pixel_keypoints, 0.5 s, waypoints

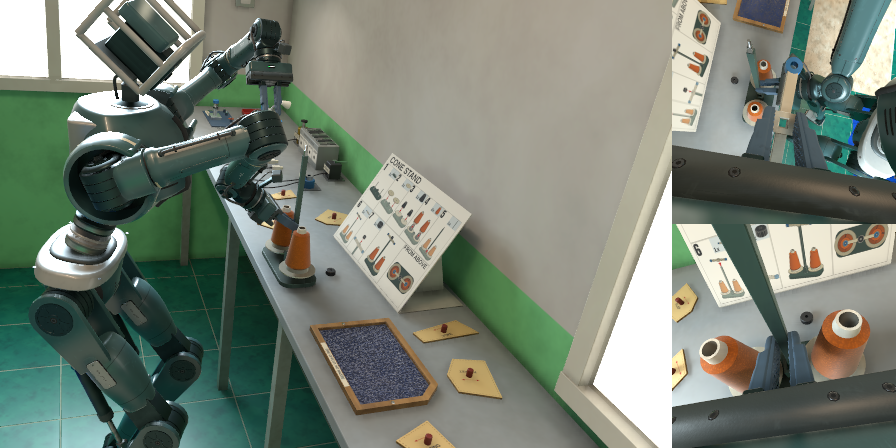R -113 1 1705, 67 49 56, 37 44 -82, 11. L -161 -284 1664, 8 99 -13, -93 2 -37, 21. Base. Camera 861, 13 -90 -42

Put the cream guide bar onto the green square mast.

R418473506451505503453510508 L432262500431330503439331498 B500500500
